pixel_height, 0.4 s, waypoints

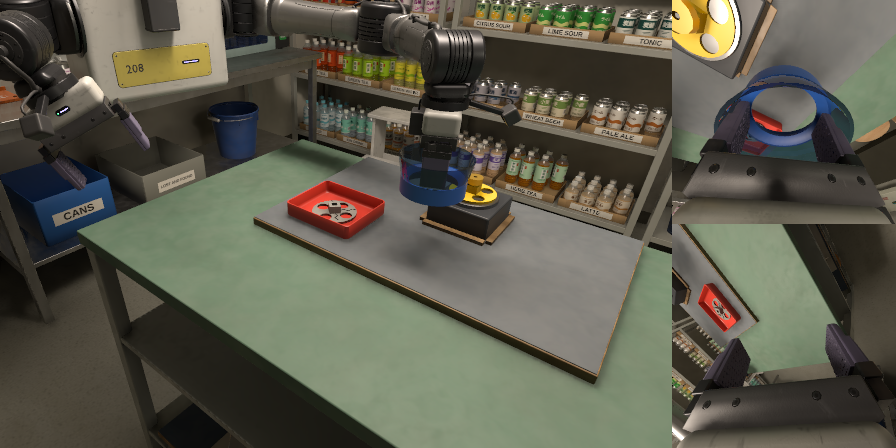R -318 265 610, 43 90 10, -82 44 -37, 94. L 167 300 679, 0 100 -1, -25 -1 -97, 77. Base. Camera 468, 1 51 86, 100 -2 0

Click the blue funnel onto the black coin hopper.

R109158203 L468150173500477500503 B500500500
